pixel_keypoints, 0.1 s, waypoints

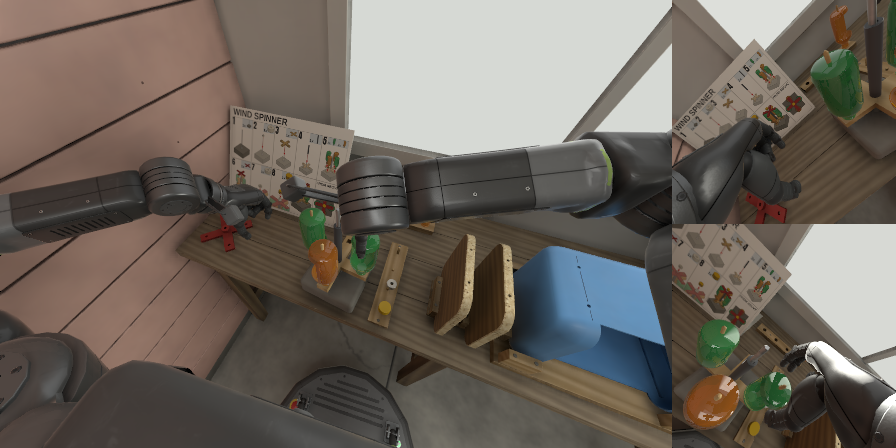R 59 21 462, 3 65 76, 30 -73 61, 68, tips 15 5 124, 24 87 125, 6 88 125, -10 42 60, -22 40 54. L -188 1 572, 1 63 78, -51 67 -54, 35, tips 15 -12 124, 15 -81 125, 6 -44 74, -10 -40 66, -22 -39 59. Base. Head 16 48. Camera 1366, -1 -63 -78

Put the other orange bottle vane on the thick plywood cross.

R542424469529529471539474481t500499500i500502500m500501500r500499503l500499502 L405444500413511500429488500t500500500i500500500m500500500r500500499l500500500 B500500500 E500499
